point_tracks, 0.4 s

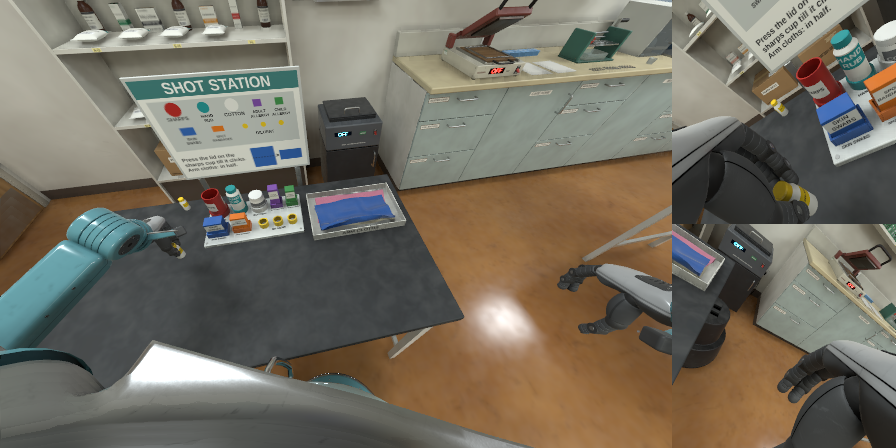R 435 146 403, 0 63 78, 23 -76 61, 62, tips 15 8 124, 21 86 125, 4 85 125. L -419 62 582, -1 62 78, 53 67 -52, 15, tips 16 -31 124, 21 -61 125, 3 -60 125. Base. Camera 609, 0 -63 -78
0: (649.1, 274.2, 0.310)
1: (586.9, 327.9, 0.378)
2: (567.2, 283.0, 0.428)
3: (0.015, 0.008, 0.124)
4: (0.021, 0.086, 0.125)
5: (0.004, 0.085, 0.125)
10: (143.1, 217.1, 0.488)
11: (174.8, 251.7, 0.573)
12: (172.7, 241.9, 0.591)
13: (0.016, -0.031, 0.124)
14: (0.021, -0.061, 0.125)
15: (0.003, -0.060, 0.125)
base: (0.000, 0.000, 0.000)

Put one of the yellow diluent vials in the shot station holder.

0: (648.8, 274.1, 0.310)
1: (586.7, 327.9, 0.378)
2: (566.9, 282.7, 0.429)
4: (0.021, 0.085, 0.125)
5: (0.004, 0.085, 0.126)
10: (180.7, 203.5, 0.515)
11: (204.9, 236.6, 0.603)
12: (204.1, 231.0, 0.615)
13: (0.015, -0.038, 0.122)
14: (0.021, -0.058, 0.124)
15: (0.004, -0.056, 0.124)
